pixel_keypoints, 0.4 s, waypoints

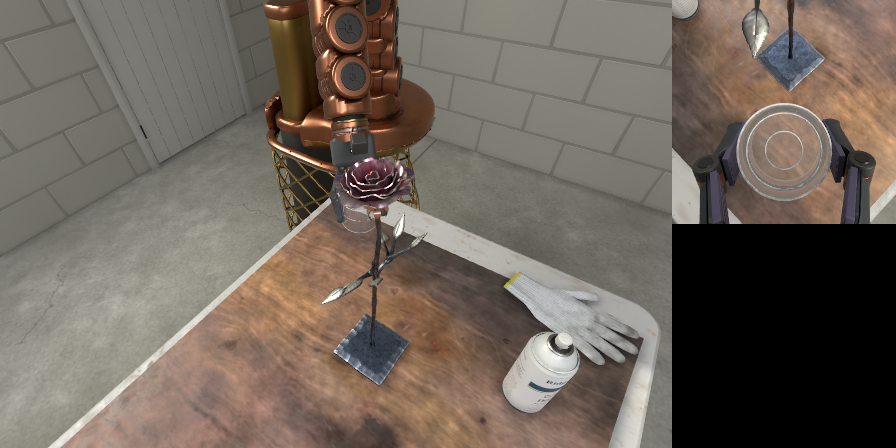R 44 -20 660, 14 97 19, -98 16 -8, 63. Camera 662, -6 -70 -71

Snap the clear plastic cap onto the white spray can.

R568350445598450453560464446
